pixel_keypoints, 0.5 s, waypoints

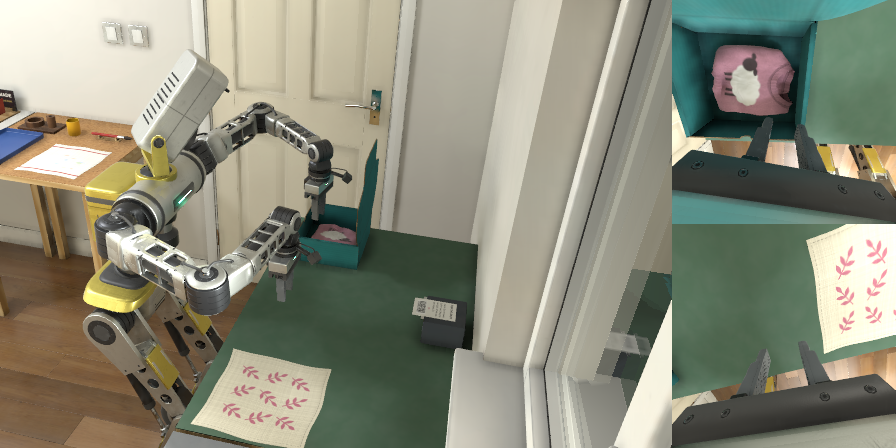R -130 171 1614, -5 86 51, -28 48 -83, 41. L -55 -34 1954, -4 86 51, -40 45 -80, 32. Base. Camera 1124, 5 -86 -51

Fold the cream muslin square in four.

R449540500 L454443455448501459459494452 B500500500
